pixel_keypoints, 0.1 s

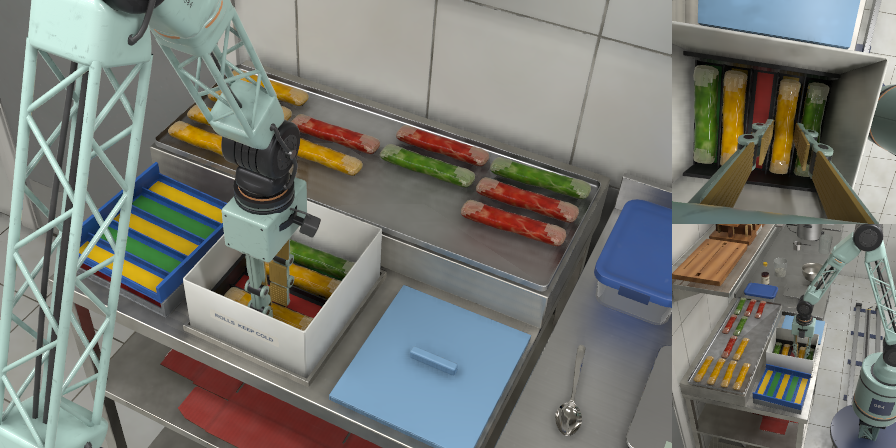R -107 130 1542, 0 72 69, -48 60 -64, 40. Base. Camera 1209, 0 -72 -69

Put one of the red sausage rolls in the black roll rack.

R432534496 B500500500
